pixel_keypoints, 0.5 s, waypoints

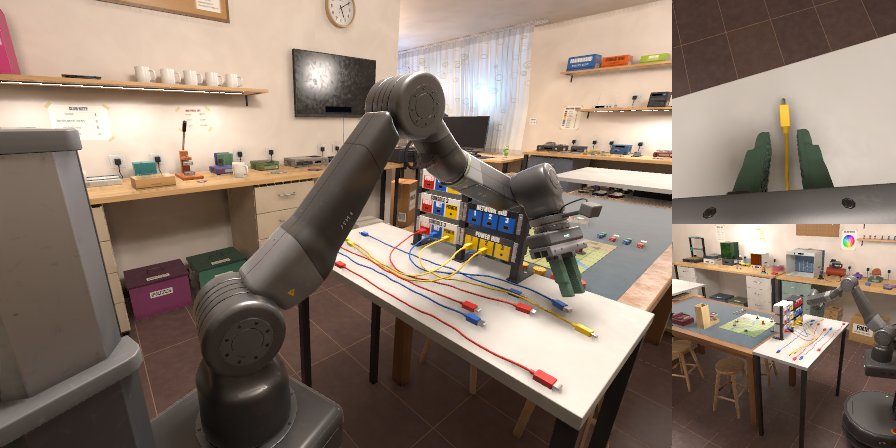R 474 131 643, 21 96 -17, -91 13 -39, 23. Base. Camera 399, 0 -95 -30

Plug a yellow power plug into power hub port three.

R725560481751645480738653480
